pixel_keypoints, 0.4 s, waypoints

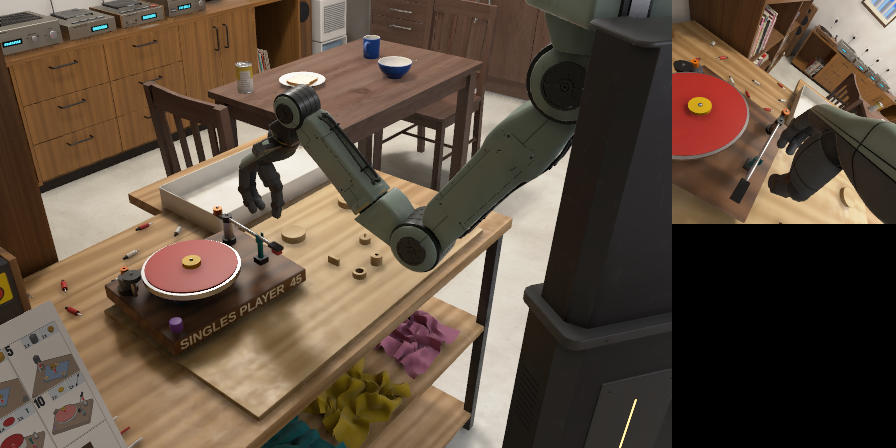R -150 -36 1386, 10 90 42, -70 -24 67, 44, tips 19 25 148, 31 88 150, 9 88 150, -14 48 79. Base. Camera 869, 0 -86 -52

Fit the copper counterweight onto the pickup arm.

R438375495451458505431444502t500500500i500500500r500500500 B500500500
